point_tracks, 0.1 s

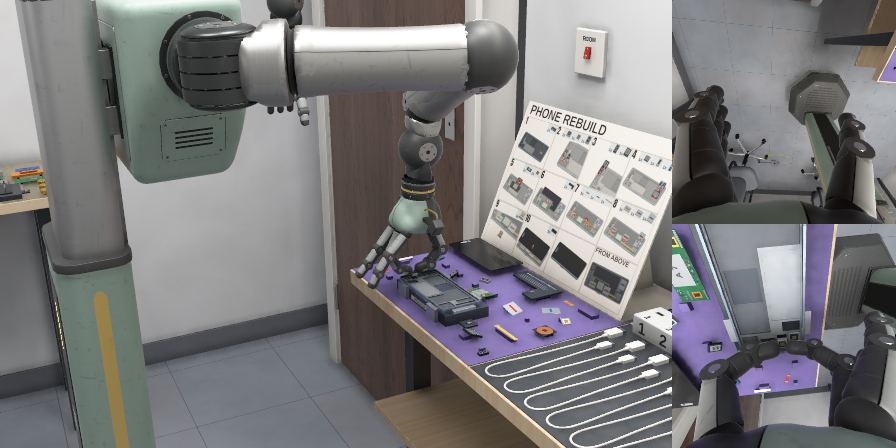R 138 90 1503, -3 95 33, -92 10 -38, 5, tips 0 -13 129, 23 90 138, 0 9 131, -23 94 136. L -95 -243 1800, 4 94 34, 40 29 -87, 126, tips 0 76 145, 23 -74 147, 0 -74 147, -23 -74 147. Base. Camera 632, -4 -94 -34
0: (415.5, 209.6, 1.464)
1: (417.6, 271.9, 1.508)
2: (405.6, 273.6, 1.499)
3: (0.000, -0.013, 0.129)
4: (0.023, 0.090, 0.138)
5: (0.000, 0.009, 0.131)
6: (-0.023, 0.094, 0.136)
10: (287.5, 54.9, 1.760)
11: (303.2, 117.0, 1.737)
12: (279.4, 105.0, 1.864)
13: (0.000, 0.076, 0.145)
14: (0.023, -0.074, 0.147)
15: (0.000, -0.074, 0.147)
16: (-0.023, -0.074, 0.147)
base: (0.000, 0.000, 0.000)

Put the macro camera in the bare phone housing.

0: (416.2, 210.6, 1.464)
1: (416.8, 272.9, 1.507)
2: (407.0, 274.3, 1.500)
3: (0.000, -0.011, 0.128)
5: (0.000, 0.007, 0.129)
6: (-0.023, 0.096, 0.134)
10: (287.5, 54.9, 1.760)
11: (303.2, 117.1, 1.737)
12: (279.4, 105.0, 1.864)
